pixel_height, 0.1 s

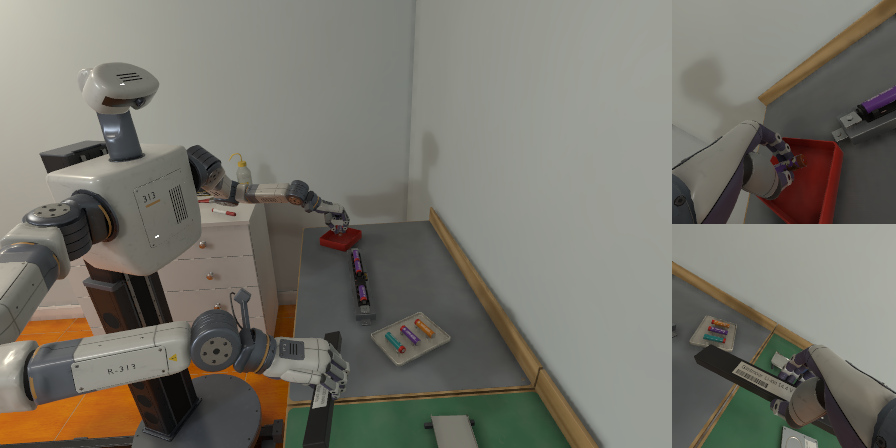R -47 536 463, 26 95 19, 96 -27 4, 28, tips 14 26 124, 20 69 126, 4 68 125, -12 67 122, -28 66 109. L -15 640 1245, 22 97 5, -95 23 -21, 12, tips 12 -33 124, 24 -58 125, 9 -61 126, -10 -43 56, -22 -42 51. Camera 693, -2 44 90, 100 5 0

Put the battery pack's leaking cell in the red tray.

R323377157500500500485t498527491i500482494m501494498r501496499l501498500 L339234031498500507488t504474490i498513495m497516493r500500500l500500500
